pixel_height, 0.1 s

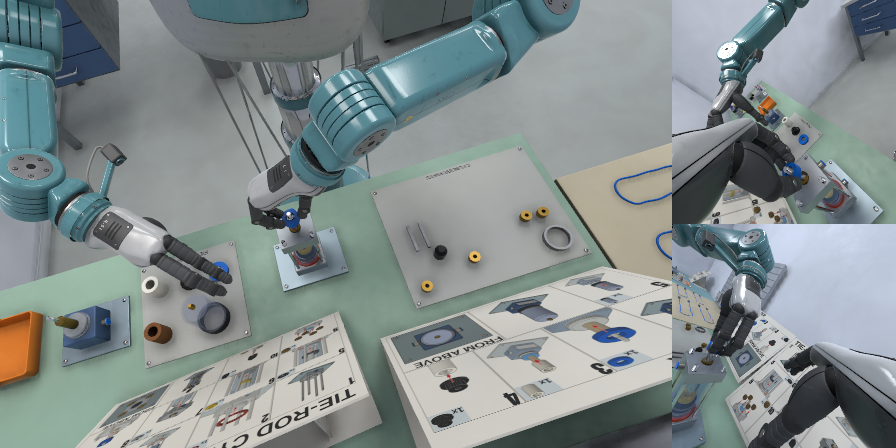R -236 465 169, 46 88 -11, 71 -44 -55, 96, tips 15 -12 123, 21 106 124, 4 106 125. L -119 479 249, 0 100 0, 98 0 20, 18, tips 16 -30 125, 24 -63 125, 7 -63 126. Base. Camera 669, -9 90 43, 99 10 0

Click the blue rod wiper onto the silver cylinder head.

R201265203t500500500i500500500m500500500 L291217178500500500485t501487497i499505498m500507497 B500500500
